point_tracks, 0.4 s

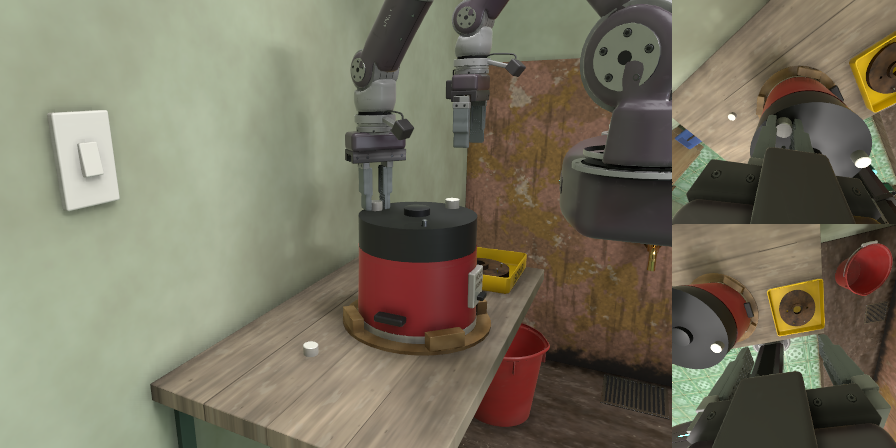R 265 -169 1024, 3 97 25, 51 -23 83, 94. L 70 -39 908, 3 97 26, 97 -9 24, 23. Base. Camera 402, -3 -97 -25
0: (470.5, 75.2, 0.994)
1: (459.4, 140.7, 0.976)
2: (476.3, 135.5, 1.071)
10: (374.0, 132.0, 0.877)
11: (386.1, 199.8, 0.913)
12: (363.0, 201.8, 0.903)
base: (0.000, 0.000, 0.000)

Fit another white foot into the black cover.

0: (470.7, 75.2, 0.993)
1: (459.5, 140.7, 0.976)
2: (476.5, 135.5, 1.070)
10: (373.6, 130.7, 0.876)
11: (390.8, 198.3, 0.914)
12: (357.4, 201.2, 0.899)
